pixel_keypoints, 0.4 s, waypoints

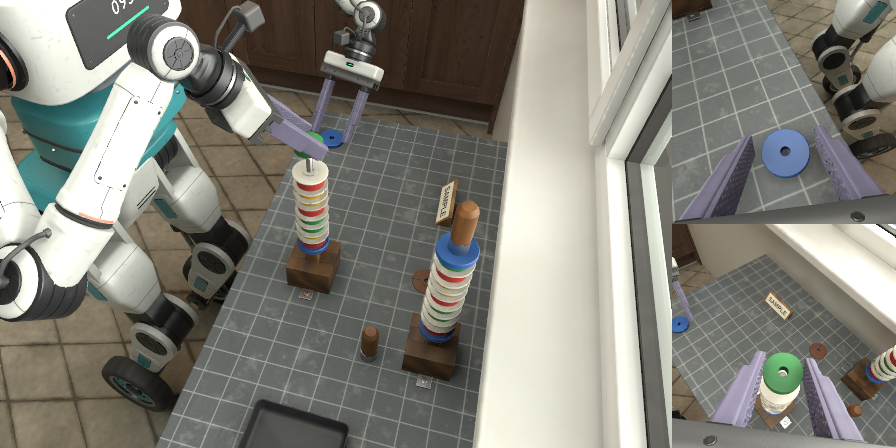R -39 -122 812, 57 27 78, 46 68 -57, 43. L -11 -209 1280, -33 92 22, -87 -38 32, 68. Base. Camera 870, 0 -65 -76

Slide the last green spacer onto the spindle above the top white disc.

R421354526463382524483412535 L512289505478356505511375505 B500500500
